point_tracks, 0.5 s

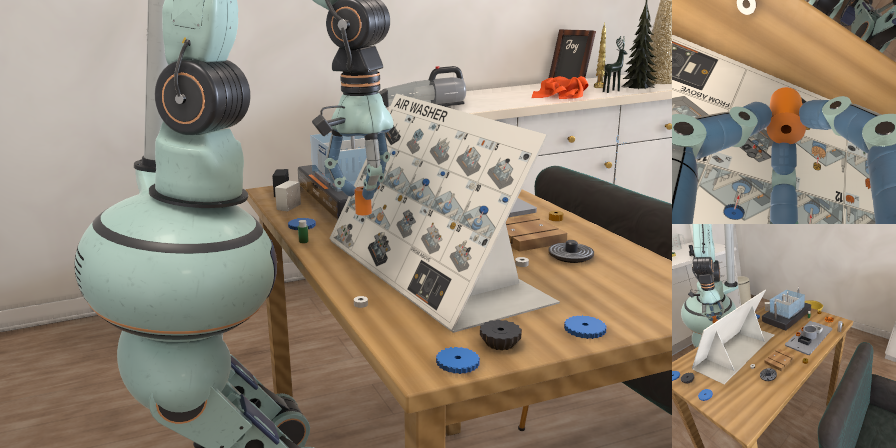R 44 -58 1144, 4 94 33, -31 -30 90, 21, tips 0 -18 146, 18 10 146, -15 9 146. Base. Camera 496, -4 -94 -34
0: (360.4, 110.6, 1.105)
1: (367.4, 189.8, 1.125)
2: (358.3, 183.2, 1.163)
3: (0.000, -0.018, 0.146)
4: (0.018, 0.010, 0.146)
5: (-0.015, 0.009, 0.146)
base: (0.000, 0.000, 0.000)

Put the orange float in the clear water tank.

0: (353.1, 78.3, 1.212)
1: (358.1, 150.1, 1.241)
2: (352.9, 146.8, 1.265)
3: (0.000, -0.014, 0.144)
4: (0.011, 0.007, 0.143)
5: (-0.009, 0.005, 0.143)
